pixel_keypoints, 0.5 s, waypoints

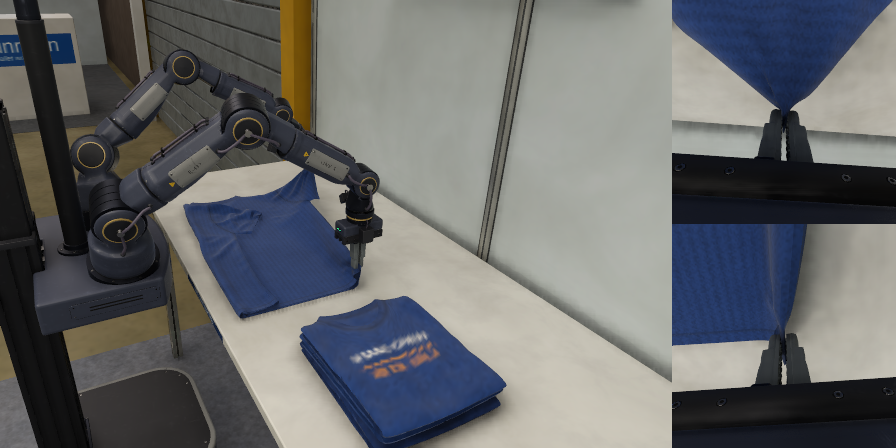R 53 97 1323, -3 90 44, 88 -19 44, 5. L -78 -193 1736, 41 68 61, -48 -40 78, 5. Base. Camera 733, 3 -90 -44

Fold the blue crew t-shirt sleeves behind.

R517492494510558493520554495 L444386492464419491466422496
